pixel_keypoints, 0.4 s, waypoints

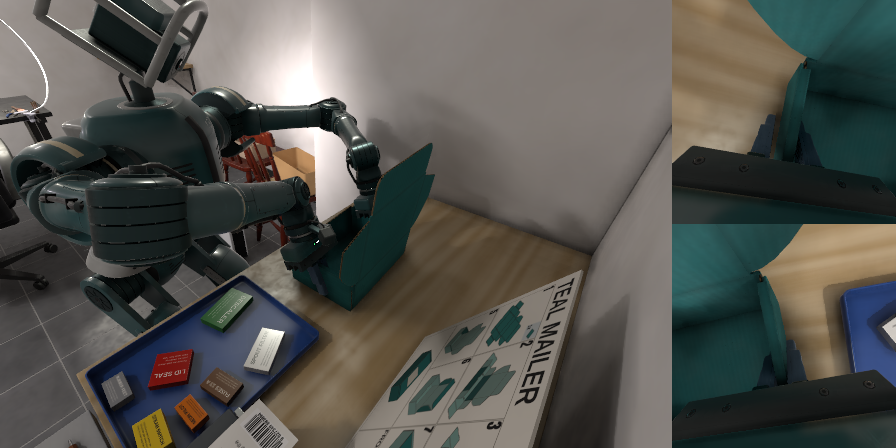R -23 131 665, 31 89 33, -60 45 -66, 9. L 124 30 813, 28 90 32, -62 43 -66, 25. Base. Camera 512, 1 -83 -56

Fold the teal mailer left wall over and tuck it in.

R468523504491592499485601507 L539446509546516510554506504 B500500500
